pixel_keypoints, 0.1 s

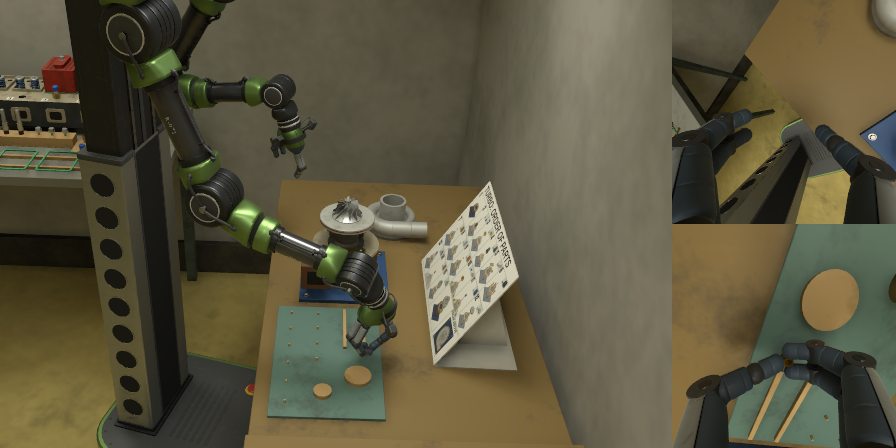R 76 291 1732, -14 87 48, -88 11 -46, 0, tips 0 -8 129, 12 7 130, -12 7 130. L -132 -171 2098, -11 53 84, 58 72 -37, 69, tips 0 44 146, 12 -43 146, -12 -43 146. Base. Camera 1184, 4 -85 -53

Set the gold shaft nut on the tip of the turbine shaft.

R541619497535681497528684497t500502499i500498499m500499499 L455367500t500500500i500500500m500500500 B500500500
